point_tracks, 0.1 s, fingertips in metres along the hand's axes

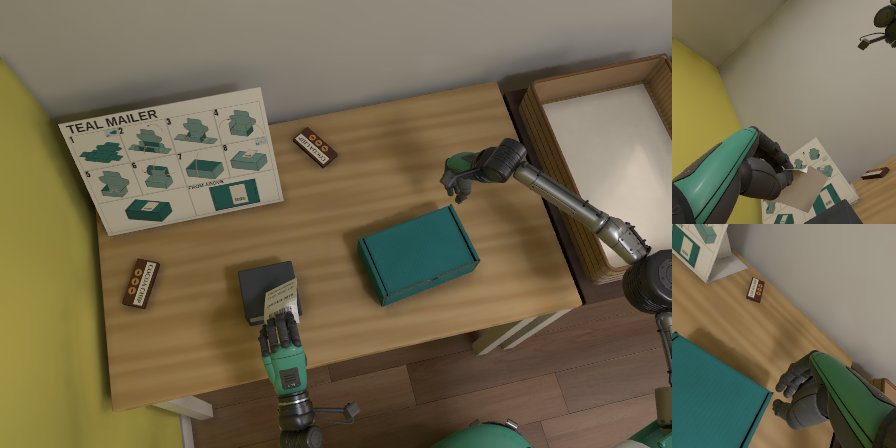R 257 -63 1276, 3 62 78, -36 -72 59, 9, tips 15 35 124, 21 59 125, 4 59 125, -12 60 122, -27 62 109. L -95 186 1155, -20 -69 70, 7 70 71, 0, tips 15 -42 123, 20 -53 125, 4 -51 125, -13 -49 121, -28 -50 110. Base. Camera 2121, 0 -37 -93
0: (462.6, 153.4, 1.182)
1: (458.4, 198.2, 1.267)
2: (451.9, 188.7, 1.284)
3 thumb: (0.015, 0.035, 0.124)
4 index: (0.021, 0.059, 0.125)
5 middle: (0.004, 0.059, 0.125)
6 ring: (-0.012, 0.060, 0.122)
7 little: (-0.027, 0.062, 0.109)
10: (295.4, 372.5, 1.071)
11: (286.9, 322.1, 1.162)
12: (285.5, 316.0, 1.148)
13 thumb: (0.015, -0.042, 0.123)
14 index: (0.020, -0.053, 0.125)
15 middle: (0.004, -0.051, 0.125)
16 ring: (-0.013, -0.049, 0.121)
17 little: (-0.028, -0.050, 0.110)
base: (0.000, 0.000, 0.000)

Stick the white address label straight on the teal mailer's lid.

0: (462.7, 153.2, 1.183)
1: (458.6, 198.0, 1.268)
2: (452.1, 188.5, 1.285)
7 little: (-0.027, 0.061, 0.109)
10: (320.1, 356.0, 1.080)
11: (307.9, 307.8, 1.171)
12: (307.3, 301.5, 1.157)
13 thumb: (0.015, -0.048, 0.121)
14 index: (0.020, -0.048, 0.123)
15 middle: (0.004, -0.050, 0.124)
